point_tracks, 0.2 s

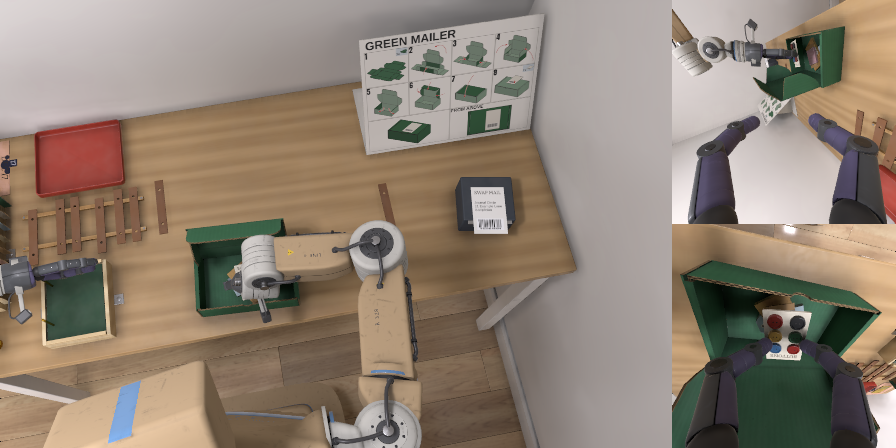R -185 118 1381, -21 7 98, -95 25 -22, 32, tips 0 -22 146, 0 27 147. L -479 80 1235, 90 -15 41, -38 20 90, 57, tips 0 37 146, 0 -36 147. Base. Camera 1438, 0 -35 -94
0: (253.6, 278.6, 1.264)
1: (260.7, 274.6, 1.386)
2: (237.4, 280.9, 1.375)
3: (0.000, -0.022, 0.146)
4: (0.000, 0.027, 0.147)
10: (18.5, 275.7, 1.186)
11: (86.5, 267.3, 1.270)
12: (87.8, 261.6, 1.201)
13: (0.000, 0.037, 0.146)
14: (0.000, -0.036, 0.147)
base: (0.000, 0.000, 0.000)

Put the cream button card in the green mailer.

0: (244.0, 278.9, 1.299)
1: (253.4, 271.1, 1.420)
2: (237.2, 275.8, 1.416)
3: (0.000, -0.014, 0.144)
4: (0.000, 0.015, 0.144)
10: (18.6, 275.6, 1.186)
11: (86.6, 267.4, 1.270)
12: (87.9, 261.6, 1.200)
14: (0.000, -0.037, 0.147)
